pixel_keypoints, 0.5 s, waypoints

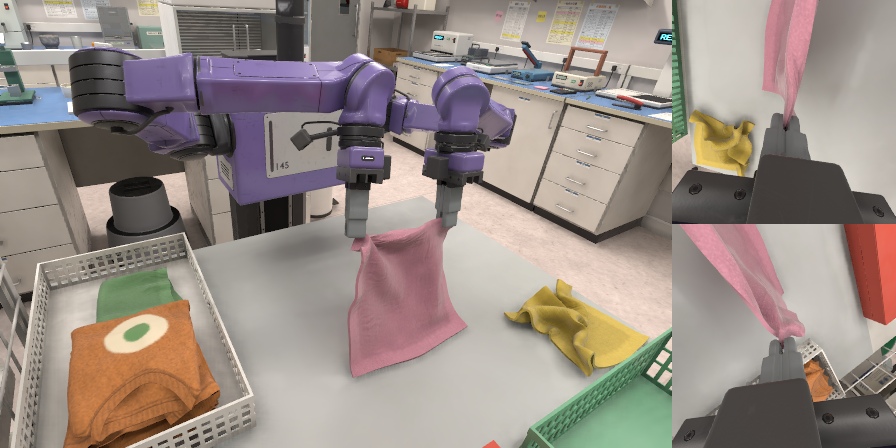R 30 8 589, -4 99 16, 19 17 -97, 3. L 199 -9 690, -1 95 32, -50 -28 82, 4. Base. Camera 1319, 5 -86 -51

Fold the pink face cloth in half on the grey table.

R489327503477443511485447510 L583337522576437512583440518 B500500500
